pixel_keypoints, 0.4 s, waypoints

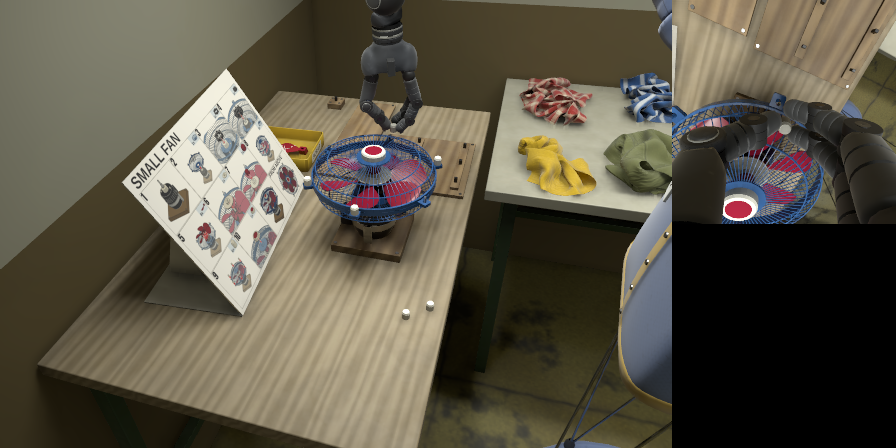R 121 -221 1197, 11 78 61, 99 -11 -5, 4, tips 0 -14 176, 15 9 176, -15 15 178. Base. Camera 782, -4 -78 -62

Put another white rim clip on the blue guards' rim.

R553268502551348502559346502t500504498i500499500m500493497 B500500500
